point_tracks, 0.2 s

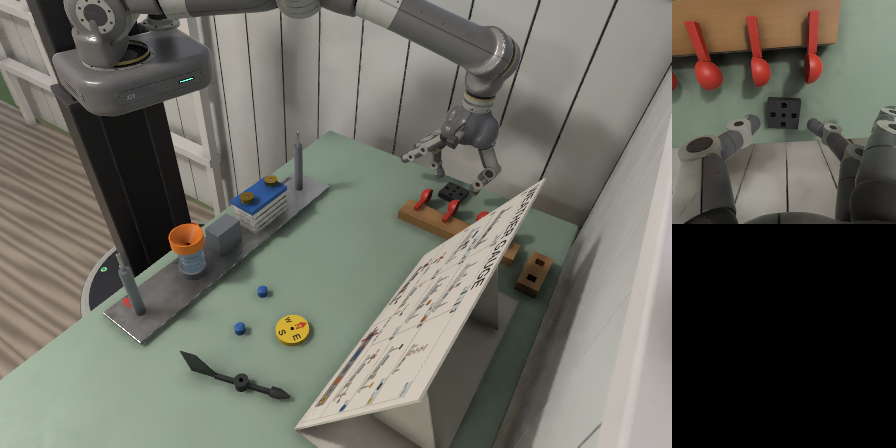R 273 -105 1034, -4 74 68, -77 -46 45, 64, tips 0 -45 176, 30 122 159, 0 42 178, -30 124 157. Base. Camera 665, 4 -74 -68
0: (469.4, 129.5, 0.953)
1: (473.6, 184.1, 1.015)
2: (440.5, 168.7, 1.053)
3: (0.000, -0.045, 0.176)
4: (0.030, 0.122, 0.159)
5: (0.000, 0.042, 0.178)
6: (-0.030, 0.124, 0.157)
base: (0.000, 0.000, 0.000)

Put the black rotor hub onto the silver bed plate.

0: (467.7, 136.3, 0.964)
1: (471.8, 189.8, 1.026)
2: (439.3, 174.5, 1.064)
4: (0.030, 0.126, 0.156)
